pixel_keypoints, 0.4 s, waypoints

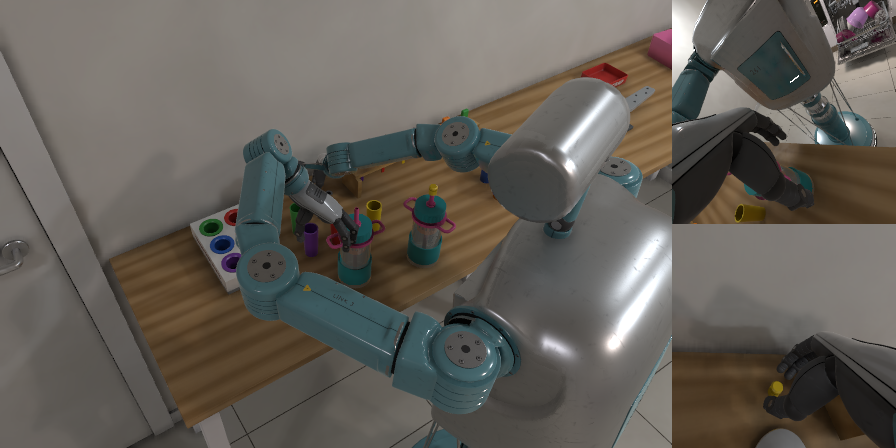R -53 -101 1533, -30 65 69, 7 -71 70, 38, tips 15 21 124, 21 73 125, 4 73 125. L -25 34 1154, 1 70 71, -97 -17 18, 80, tips 15 1 125, 21 -94 125, 4 -95 125. Base. Camera 1917, -1 -70 -72

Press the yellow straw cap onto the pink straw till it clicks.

R492399505478459503480435507t501500500i500500500m500500500 L485458500462517500512530499t501500500i500500500m500500500 B500500500
